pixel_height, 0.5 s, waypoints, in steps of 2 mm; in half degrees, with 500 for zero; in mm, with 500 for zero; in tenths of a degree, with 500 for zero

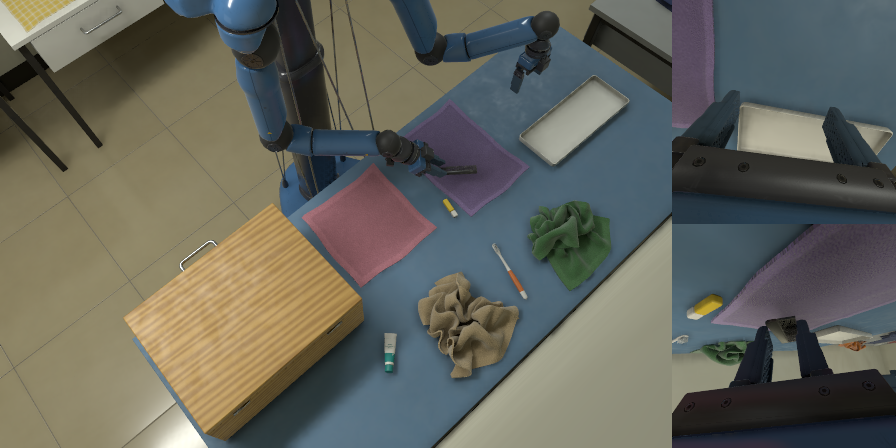R 217 1531 915, 73 68 2, -2 0 100, 29. L 493 1441 1171, 0 100 0, 75 0 66, 94. Base. Camera 2425, -6 90 43, 100 7 0

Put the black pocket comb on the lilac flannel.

R432156441500453500496 L526078492 B500500500
